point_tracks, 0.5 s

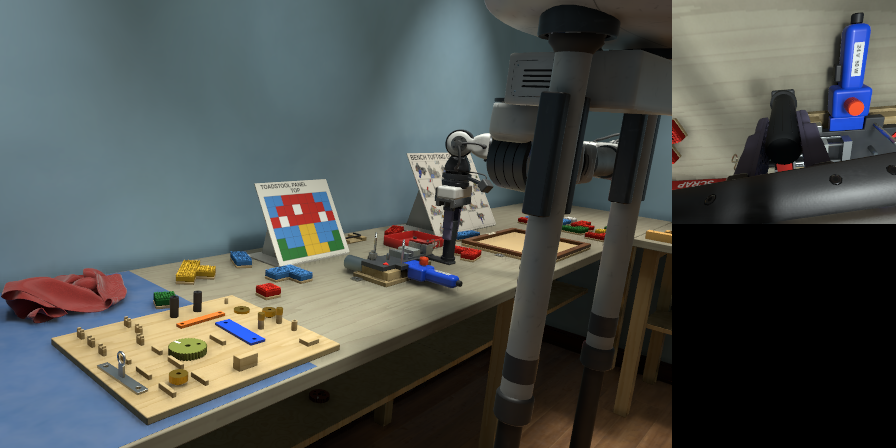R 283 25 1377, -7 98 20, -56 13 -82, 28. Base. Camera 397, 7 -98 -20
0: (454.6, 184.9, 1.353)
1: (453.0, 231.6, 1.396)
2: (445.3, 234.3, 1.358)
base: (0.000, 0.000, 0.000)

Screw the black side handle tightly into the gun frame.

0: (454.8, 185.0, 1.353)
1: (453.2, 233.1, 1.378)
2: (445.3, 232.7, 1.376)
